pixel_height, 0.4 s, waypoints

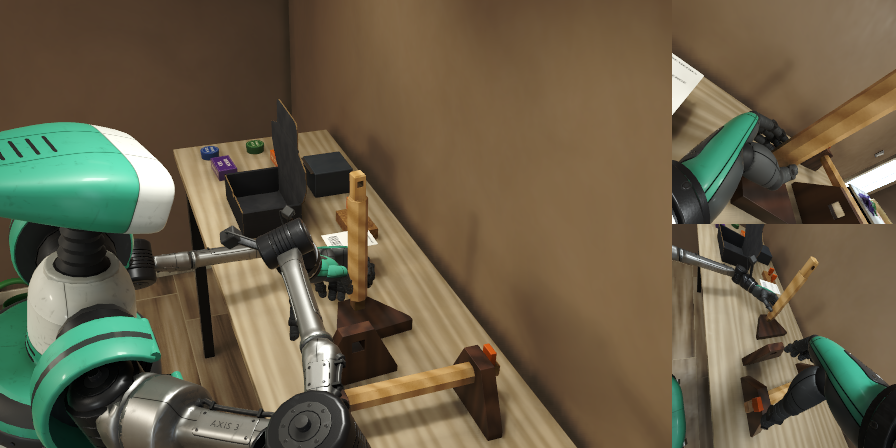R -39 759 1007, 0 100 1, 41 -1 91, 96, tips 15 -12 123, 21 106 124, 4 106 125, -13 107 122, -28 104 102. L 45 920 1344, 42 1 -91, -91 0 -42, 32, tips 15 -22 124, 20 -69 125, 4 -70 125, -12 -70 122, -27 -66 109. Base. Camera 1022, 0 51 86, 100 0 0

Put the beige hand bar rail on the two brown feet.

R310311263t500500500i500500500 L360276112516499509486t502470490i500517495m500510497r500504499l500500500
